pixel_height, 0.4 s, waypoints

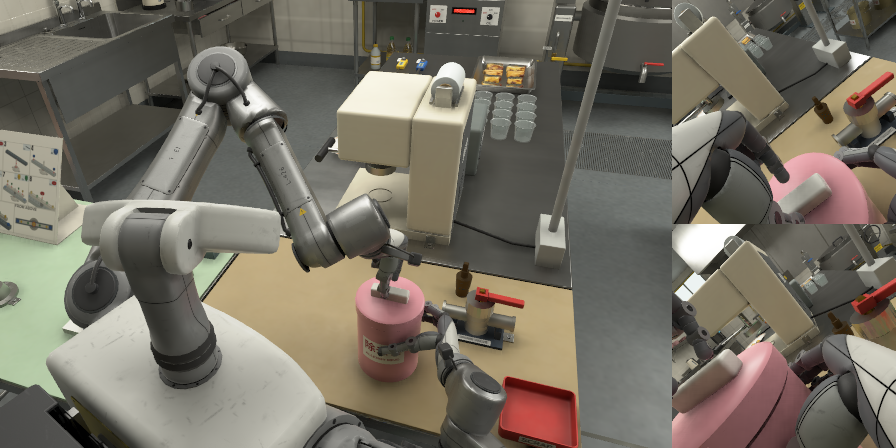R 102 743 685, -78 26 57, 60 0 80, 104, tips 7 -26 126, 25 103 136, 7 102 136, -11 101 132. L 77 639 687, 0 100 0, -41 0 -91, 19, tips 14 -26 134, 17 -75 135, 7 -47 80, -11 -43 71. Base. Camera 854, -2 59 81, 100 4 0

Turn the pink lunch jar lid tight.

R400321112500499500495t493520505i498476500m499480499r500495500 L389289197500500500491t501494500i500507500m500500500r500500500 B500499500
